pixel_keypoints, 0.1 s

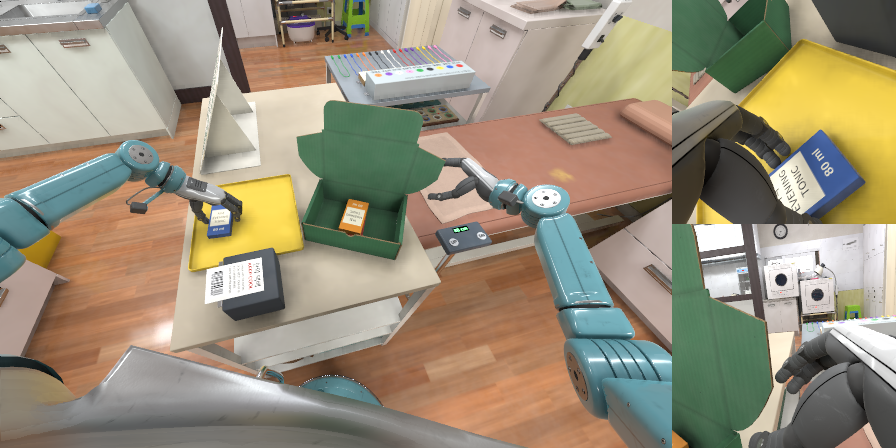R 237 -100 609, -80 17 58, 3 -94 33, 53, tips 15 13 124, 21 81 125, 4 81 126. L -309 -16 667, 0 59 81, -99 13 -10, 64, tips 15 -6 125, 21 -86 126, 4 -82 125. Base. Head 12 54. Camera 553, 0 -59 -81

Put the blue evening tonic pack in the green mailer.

R650416500596456502593421498t500501500i500500500m500500500 L367443500372493500400487499t500498500i500503500m500505500 B500500500
